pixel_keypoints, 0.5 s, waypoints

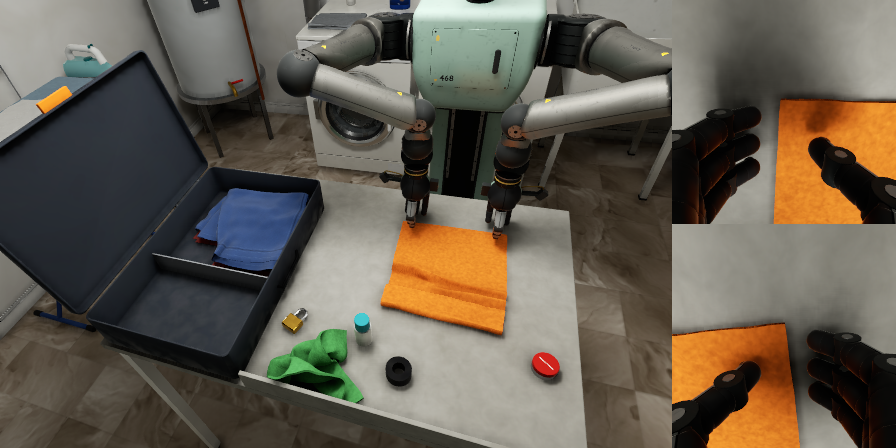R 216 -23 1161, 9 72 68, 32 -67 67, 35, tips 0 -27 145, 23 26 146, 0 26 146, -23 26 146. L 422 5 1099, 10 72 68, -32 67 -67, 37, tips 0 28 145, 23 -26 146, 0 -26 146, -23 -26 146. Base. Camera 853, -10 -71 -70

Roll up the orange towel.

R578442511574503508578481513t500500500i500500500m500500500r500500500 L666456511657520509659496513t500500500i500499500m500500500r500500500 B500500500
